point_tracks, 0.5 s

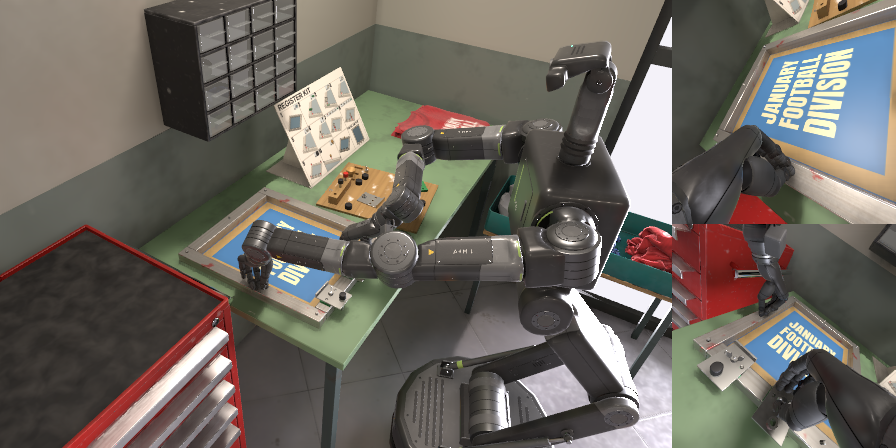R 44 103 1339, -9 86 50, -95 -23 21, 14, tips 13 32 124, 21 59 124, 4 65 125, -13 64 122, -27 62 109. L -186 157 1307, 0 88 48, 34 46 -82, 0, tips 13 -47 122, 21 -44 123, 5 -49 124, -12 -51 122, -28 -88 110. Base. Camera 975, 5 -79 -61
0: (356.9, 223.0, 1.279)
1: (357.9, 263.7, 1.335)
2: (345.5, 260.5, 1.343)
3: (0.013, 0.032, 0.124)
4: (0.021, 0.059, 0.124)
5: (0.004, 0.065, 0.125)
6: (-0.013, 0.064, 0.122)
7: (-0.027, 0.062, 0.109)
10: (259.4, 244.1, 1.249)
11: (263.4, 286.1, 1.299)
12: (261.7, 281.8, 1.315)
13: (0.013, -0.047, 0.122)
14: (0.021, -0.044, 0.123)
15: (0.005, -0.049, 0.124)
16: (-0.012, -0.051, 0.122)
17: (-0.028, -0.088, 0.110)
base: (0.000, 0.000, 0.000)

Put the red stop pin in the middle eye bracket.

0: (358.8, 212.6, 1.289)
1: (360.8, 252.1, 1.351)
2: (348.3, 248.6, 1.360)
3: (0.014, 0.032, 0.124)
4: (0.021, 0.062, 0.125)
5: (0.005, 0.063, 0.125)
7: (-0.028, 0.065, 0.109)
10: (260.4, 250.8, 1.258)
11: (264.9, 292.5, 1.307)
12: (263.2, 288.0, 1.324)
13: (0.021, -0.082, 0.098)
14: (0.019, -0.027, 0.113)
15: (0.005, -0.038, 0.118)
17: (-0.027, -0.087, 0.110)
